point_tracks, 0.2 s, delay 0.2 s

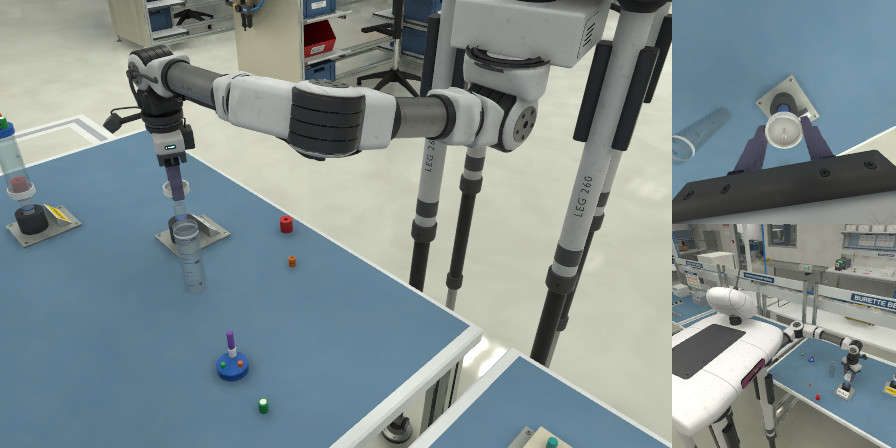R -298 -70 1026, 0 83 56, -37 -52 77, 46. Base. Camera 642, 1 -83 -56
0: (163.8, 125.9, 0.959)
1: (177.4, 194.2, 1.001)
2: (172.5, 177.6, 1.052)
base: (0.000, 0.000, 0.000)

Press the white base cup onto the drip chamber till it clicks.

0: (162.9, 126.4, 0.959)
1: (175.9, 192.8, 1.006)
2: (172.1, 179.8, 1.046)
